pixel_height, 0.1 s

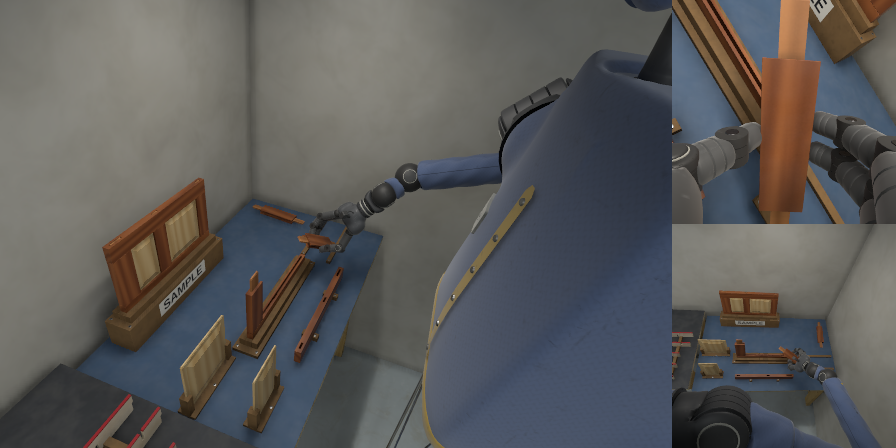R 37 820 1056, -69 72 -4, -49 -42 77, 39, tips 0 -30 176, 15 32 178, -15 32 178. Base. Camera 972, 6 58 81, 99 -11 0

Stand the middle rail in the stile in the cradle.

R312243169492513530485t500521493i500482495m500482495 B500500500
